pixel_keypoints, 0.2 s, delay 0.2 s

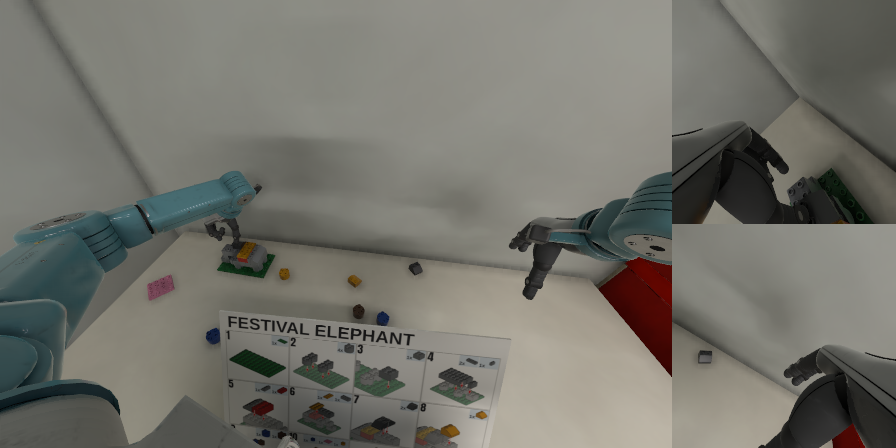R 344 77 412, 0 76 65, 40 -60 70, 96, tips 15 -12 123, 21 106 124, 4 106 125. L -338 44 697, 2 76 65, 99 9 -14, 26, tips 13 -18 124, 15 -75 125, 7 -43 74. Base. Camera 586, 0 -76 -65

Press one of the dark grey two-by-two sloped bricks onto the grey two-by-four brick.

R726484505690598504678529503 L378475505397523504387520502t505498501i500500500m500500500 B500500500
